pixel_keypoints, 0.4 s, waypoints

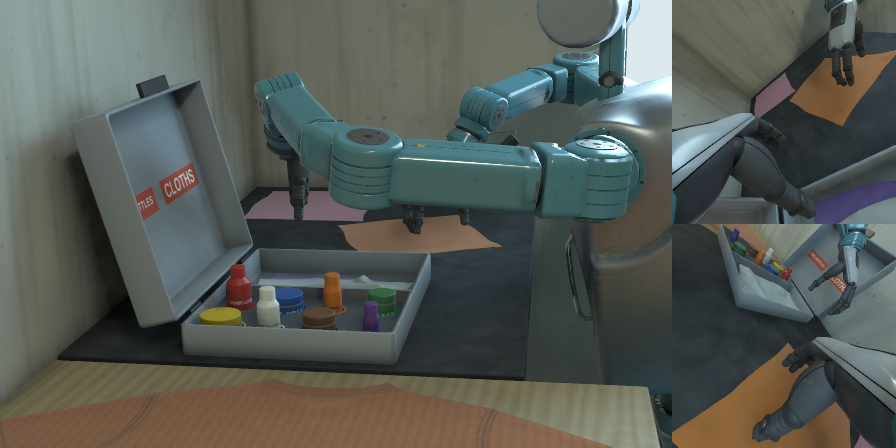R 189 -3 1930, 4 97 24, -90 14 -41, 88, tips 15 -5 124, 21 98 125, 4 98 125. L -61 -32 1776, 4 97 25, 0 25 -97, 89, tips 15 5 125, 21 -98 125, 4 -98 126. Base. Camera 540, -3 -97 -25

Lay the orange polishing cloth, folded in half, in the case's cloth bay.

R609391513624478522595496506t500500501i500499500m500500501 L478362534483475536479455531t500500500i500500501m500500500 B500500500
